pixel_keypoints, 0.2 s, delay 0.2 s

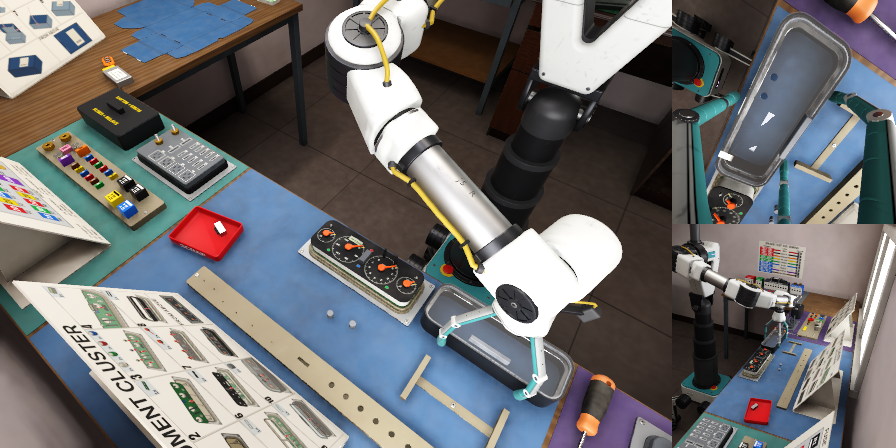R 267 216 662, 0 62 79, -62 61 -49, 147, tips 0 -80 200, 69 40 199, -69 40 200. Base. Camera 684, 0 -62 -79

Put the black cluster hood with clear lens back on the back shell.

R676640500667639490633732511t500514500i486492500m513492500 B500500500
